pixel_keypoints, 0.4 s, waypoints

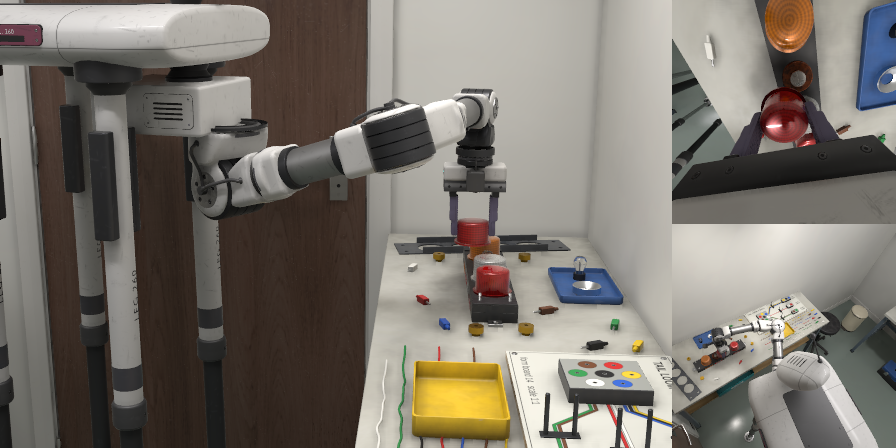R 252 9 1706, 0 97 23, 100 2 -9, 57. Base. Camera 1389, 0 -97 -24

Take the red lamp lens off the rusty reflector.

R599426523579519523617520523 B500500500
